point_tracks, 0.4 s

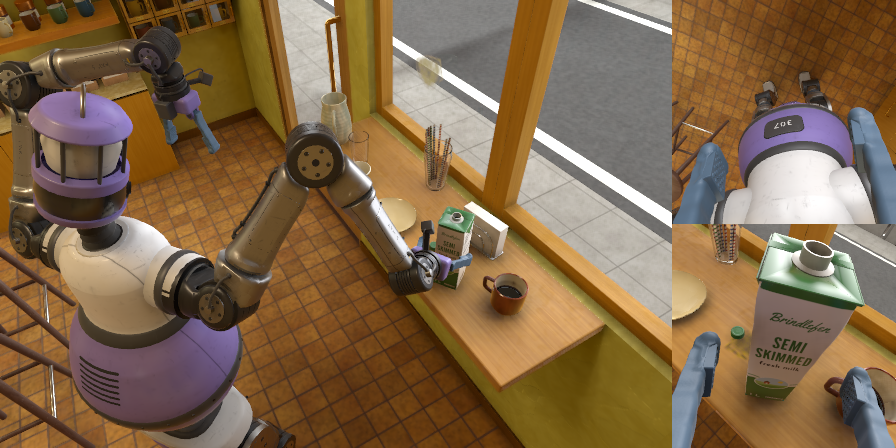R 254 65 1096, 51 -20 84, 84 33 -43, 100. L -317 -180 1022, 9 70 71, 91 23 -34, 100. Camera 1013, -9 -70 -71
0: (425.2, 264.1, 0.995)
1: (419.4, 241.5, 1.122)
2: (467.2, 259.7, 1.070)
10: (172.7, 92.0, 0.937)
11: (213.4, 145.8, 1.002)
12: (169.5, 136.4, 1.043)

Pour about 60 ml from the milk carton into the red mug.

0: (426.5, 263.0, 1.000)
1: (420.5, 240.7, 1.127)
2: (468.2, 258.7, 1.075)
10: (172.7, 92.0, 0.937)
11: (213.5, 145.8, 1.002)
12: (169.5, 136.4, 1.043)
